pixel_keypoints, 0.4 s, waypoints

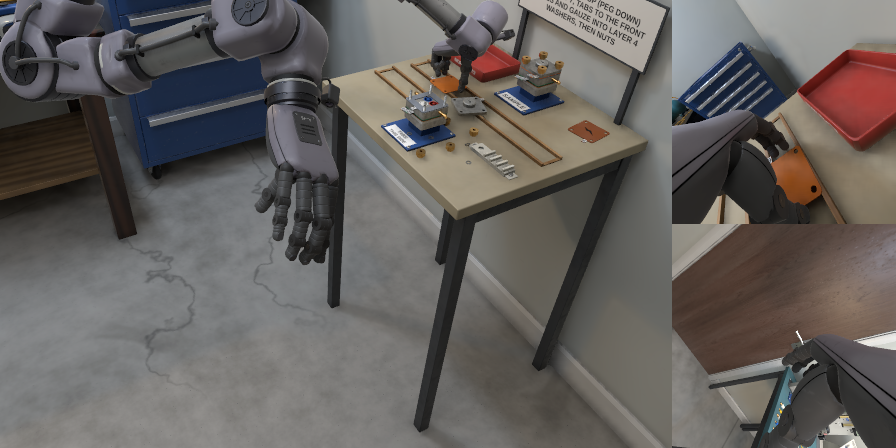R -58 4 757, -38 87 31, 56 49 -67, 96, tips 15 -12 123, 26 105 124, 5 106 125, -16 106 122, -40 102 103. L 288 -362 1590, -4 74 67, 45 62 -65, 69, tips 15 -5 124, 24 -89 125, 5 -89 125, -11 -40 66, -27 -38 60. Base. Camera 797, 3 -75 -66

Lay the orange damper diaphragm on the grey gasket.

R488367500t500500500 L622215500622292504606272496t500488500i499511500m500511500r500500499l500500499 B500500500
